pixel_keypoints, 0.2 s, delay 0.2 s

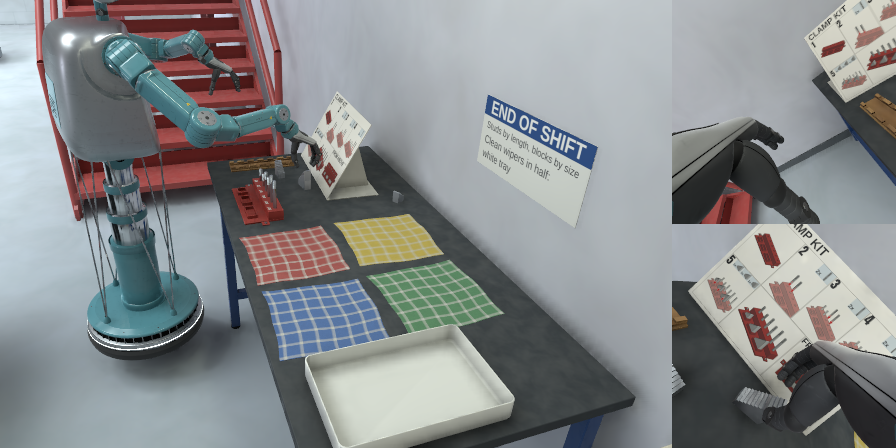R -112 -219 1899, -2 87 49, 90 -20 39, 42, tips 15 18 124, 21 75 125, 5 76 126. L -452 -541 2141, -2 87 49, -84 25 -49, 96, tips 15 12 123, 21 -106 124, 4 -106 125. Base. Camera 834, 2 -87 -49

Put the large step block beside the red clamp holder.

R468373509459423507478418509t500501500i500500500m500500500
